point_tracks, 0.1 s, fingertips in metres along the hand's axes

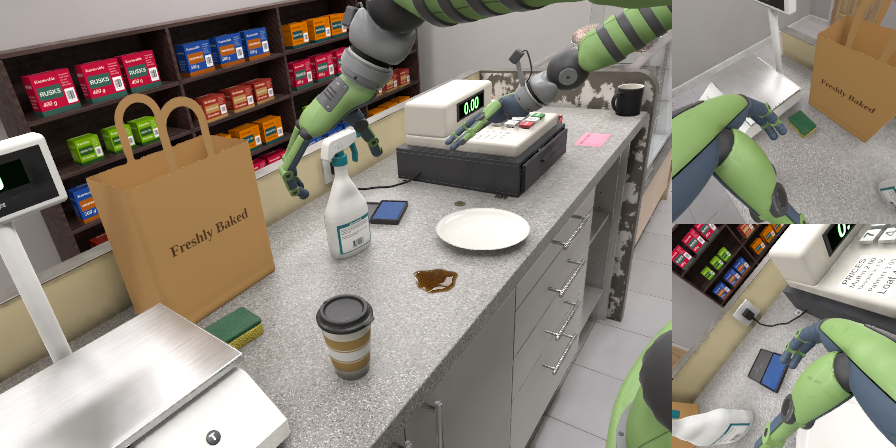R 269 -182 1096, -78 63 6, 0 -9 100, 94, tips 15 -13 146, 23 95 144, 6 95 144. L 5 -82 732, 15 60 78, 87 -46 19, 112, tips 15 22 142, 23 -104 144, 6 -105 144. Camera 558, -13 -89 -44
0: (501.4, 105.0, 1.089)
1: (464.2, 138.1, 1.040)
2: (451.7, 141.9, 1.153)
3 thumb: (0.015, -0.013, 0.146)
4 index: (0.023, 0.095, 0.144)
5 middle: (0.006, 0.095, 0.144)
10: (324.8, 101.7, 0.638)
11: (376.6, 147.5, 0.744)
12: (298.3, 186.8, 0.719)
13 thumb: (0.015, 0.022, 0.142)
14 index: (0.023, -0.104, 0.144)
15 middle: (0.006, -0.105, 0.144)

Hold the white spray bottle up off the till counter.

0: (480.6, 119.5, 1.108)
1: (446.7, 150.9, 1.048)
2: (428.6, 151.0, 1.160)
3 thumb: (0.015, -0.014, 0.146)
5 middle: (0.006, 0.096, 0.144)
10: (338.2, 85.0, 0.675)
11: (379.7, 135.7, 0.785)
12: (304.8, 167.3, 0.751)
